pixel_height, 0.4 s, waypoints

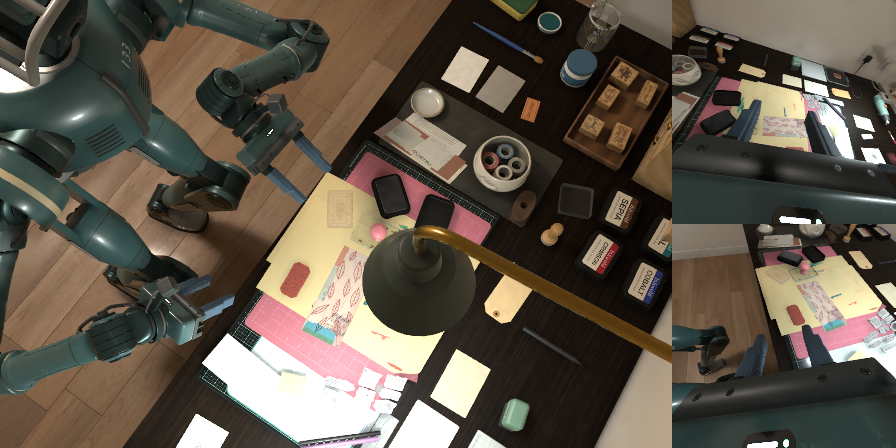R -194 1164 313, 63 59 51, 73 -24 -64, 49. L -27 1058 476, 71 43 -56, -59 -7 -81, 62. Base. Camera 1312, 1 94 35, 100 -1 0

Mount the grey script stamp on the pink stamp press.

R256287111494489523500 L344203203508456523500
